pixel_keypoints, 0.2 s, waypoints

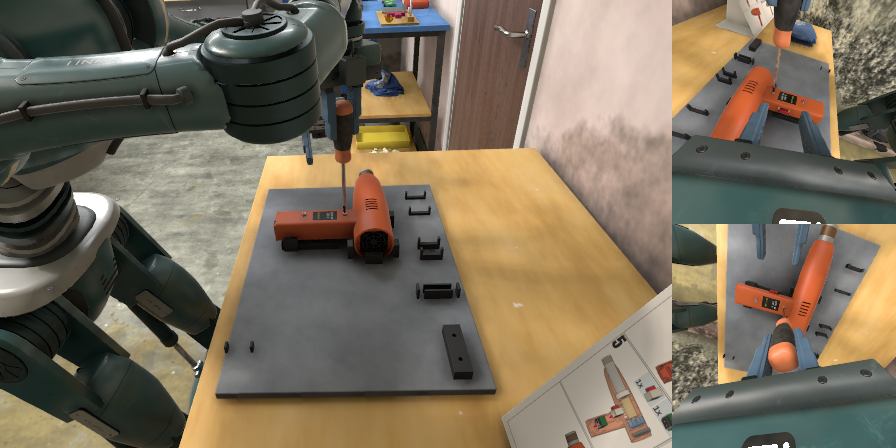R 10 -149 687, 4 83 56, 88 -29 38, 28. L -22 -128 823, 13 87 -48, -99 11 -7, 44. Base. Camera 497, -4 -82 -57

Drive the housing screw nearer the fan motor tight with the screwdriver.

R502234500498361495513349505 L480325499470399500504394500 B500500500
